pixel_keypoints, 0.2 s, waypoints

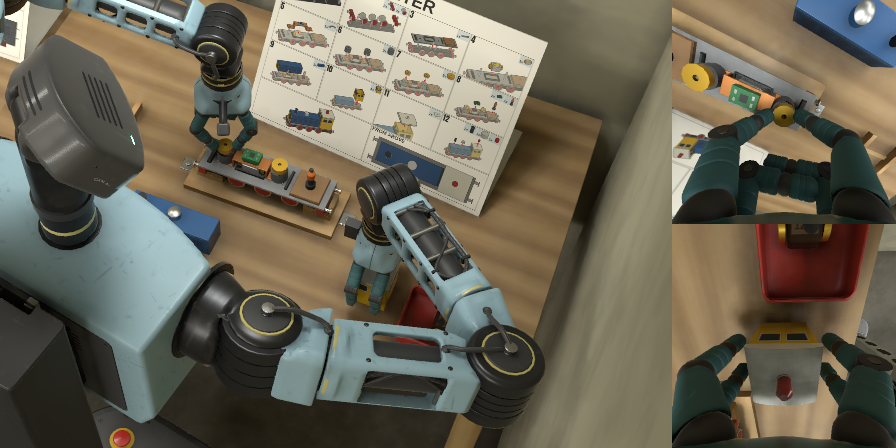R 58 78 1640, -5 53 84, -37 77 -51, 78, tips 18 -47 131, 19 47 131, -19 47 131, -19 -47 131. L -170 -140 1699, -5 53 84, -100 2 -8, 18, tips 19 17 131, 19 -17 133, -19 19 81, -19 -12 104. Base. Camera 1459, 6 -54 -84

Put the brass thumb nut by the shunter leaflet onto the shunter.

R545514500549536501525619499t500500500i500500500m500500500r500500500 L386288500370363500408363501t500515499i500488500m500502504r500491487 B500500500
